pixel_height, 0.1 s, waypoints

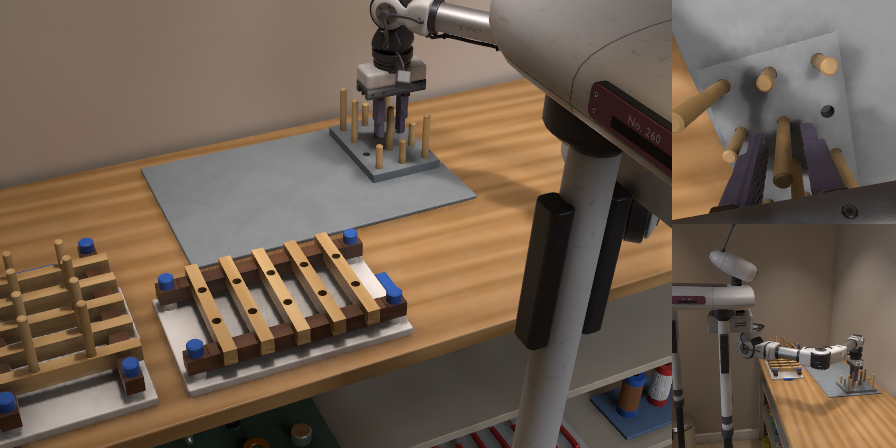R 95 786 1442, 0 100 0, -92 0 -38, 29. Base. Camera 855, 0 57 82, 100 0 0

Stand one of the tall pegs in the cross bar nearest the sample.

R389126069500500500471 B500500500
